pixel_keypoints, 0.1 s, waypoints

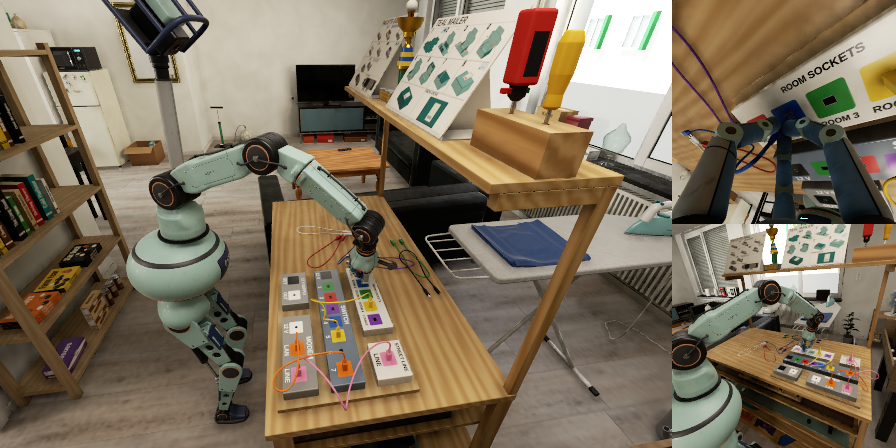R 91 176 1061, 0 66 75, -82 43 -38, 5, tips 0 -13 145, 5 4 142, -11 7 145. Base. Camera 1580, 0 -87 -50

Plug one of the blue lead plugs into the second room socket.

R528549499530576501522583498t499522486i483491487m525480479 B500500500
